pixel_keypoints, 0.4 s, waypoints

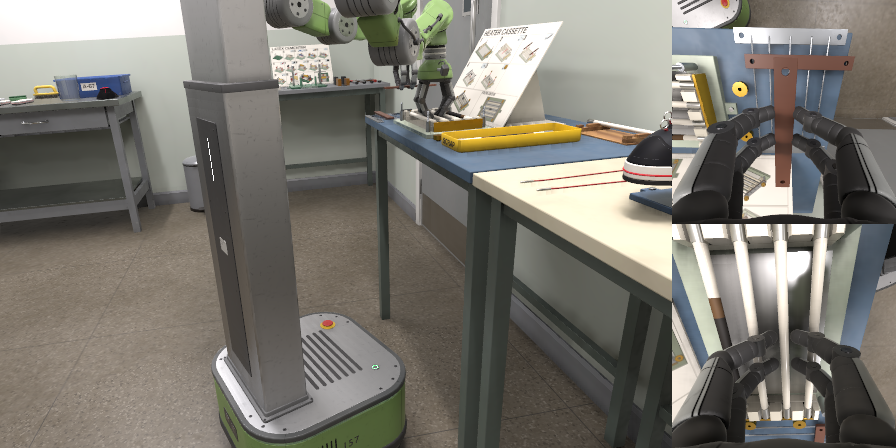R 283 -318 1363, 6 93 35, -98 11 -14, 14, tips 18 -14 146, 18 15 146, -18 16 146, -18 -14 147. L 232 -466 1585, 6 93 35, -17 -34 93, 16, tips 18 16 146, 18 -16 146, -18 -16 146, -18 16 146. Base. Camera 1055, -6 -94 -35

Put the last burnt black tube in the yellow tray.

R608252496614317496601319495t500498500i500500500m500500500r500498500 L567235500567291495569292504t500483492i500523490m500525489r500475489 B500500500
